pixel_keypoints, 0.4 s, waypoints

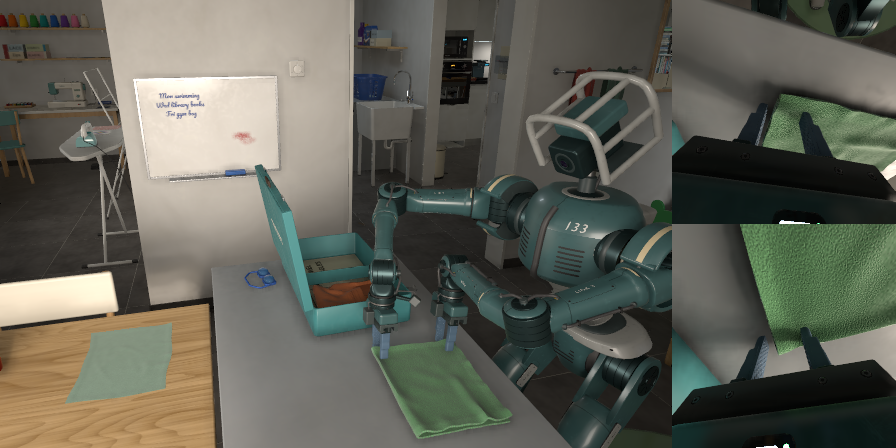R 114 320 1239, -1 97 25, 25 25 -94, 46. L 287 311 1274, -8 97 22, 26 24 -94, 46. Base. Camera 1550, 0 -93 -36

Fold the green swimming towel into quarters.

R544625503 L612615503 B500500500
